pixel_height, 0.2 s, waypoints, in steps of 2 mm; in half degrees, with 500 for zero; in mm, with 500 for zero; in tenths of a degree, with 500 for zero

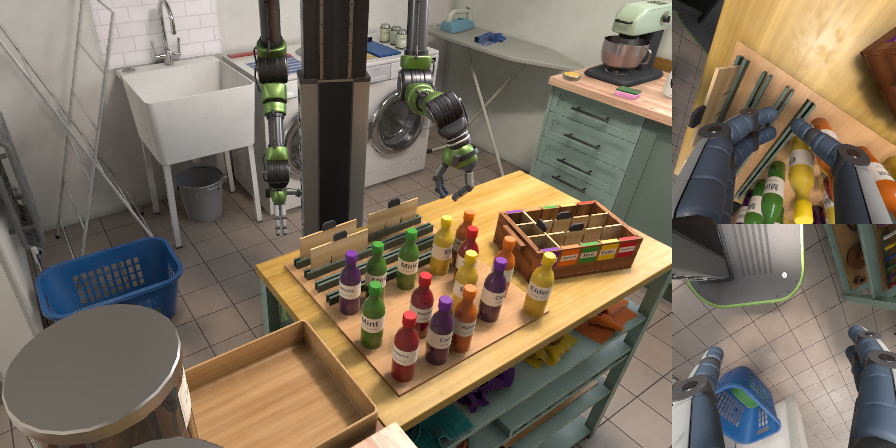R -189 1035 1548, 1 100 -9, 15 -9 -98, 126, tips 0 -75 146, 12 74 147, -12 74 147. L 320 704 1200, -8 100 4, 86 9 -51, 14, tips 0 16 146, 12 -15 146, -12 -15 147. Base. Camera 1731, 1 56 83, 100 -1 0

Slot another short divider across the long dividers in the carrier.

R279220348499500500500i500500500m500500500 L403190509500543500499t500500500i500500500m500500500 B500501500
